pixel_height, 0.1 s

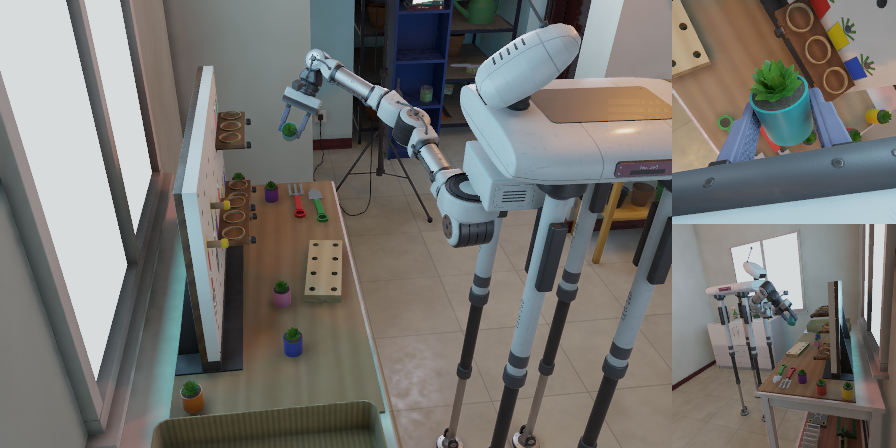R -138 789 1705, -39 84 -38, -92 -32 23, 47. Base. Camera 1116, 0 55 83, 100 0 0

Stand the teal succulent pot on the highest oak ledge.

R286123351486512506494
